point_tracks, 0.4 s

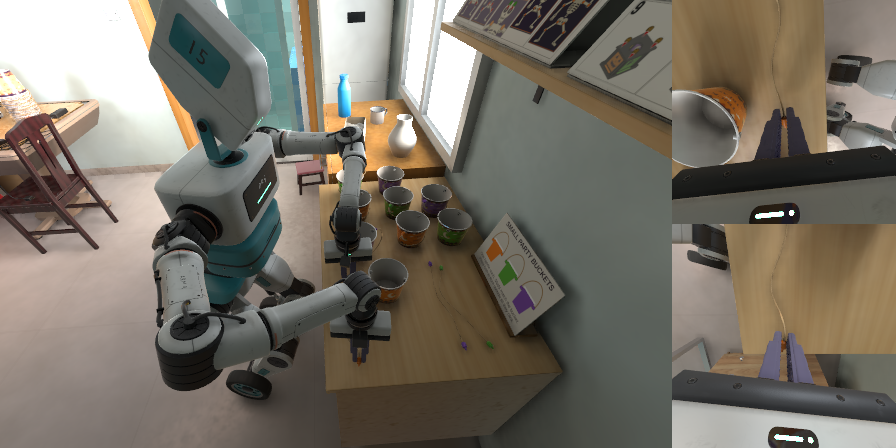R 58 329 748, 3 77 64, 100 3 -9, 10. L 38 175 922, 4 72 69, -100 7 -1, 10. Base. Camera 799, -4 -74 -67
0: (359.1, 328.5, 0.671)
1: (352.4, 354.2, 0.749)
2: (364.3, 355.0, 0.747)
10: (347.0, 254.5, 0.839)
11: (342.6, 280.1, 0.922)
12: (352.3, 279.4, 0.922)
base: (0.000, 0.000, 0.000)

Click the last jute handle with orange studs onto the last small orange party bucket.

0: (374.3, 302.8, 0.649)
1: (367.4, 329.3, 0.732)
2: (375.3, 332.1, 0.726)
10: (345.8, 241.6, 0.792)
11: (343.1, 269.7, 0.874)
12: (349.8, 271.0, 0.870)
